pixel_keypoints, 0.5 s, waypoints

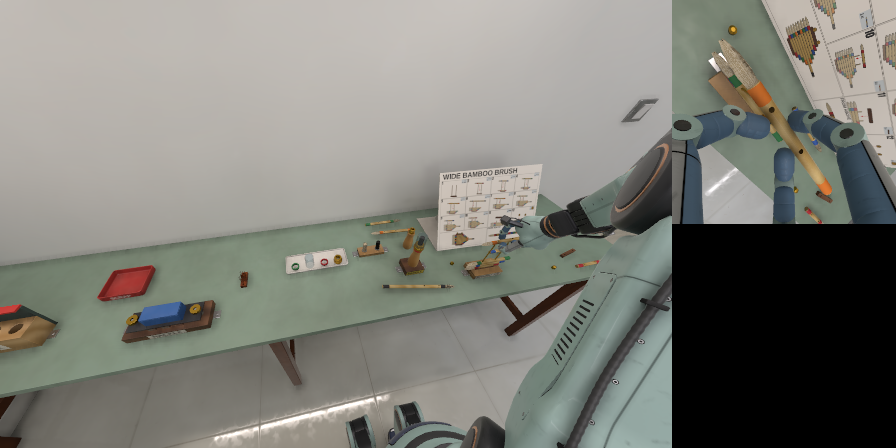R 537 54 709, -4 30 95, 76 -61 23, 21, tips 0 -21 132, 11 6 148, -18 11 132. Base. Camera 698, 0 -72 -70

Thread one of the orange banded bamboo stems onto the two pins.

R697514517661531517667524512t500500501i493496497m501501500 B500500500
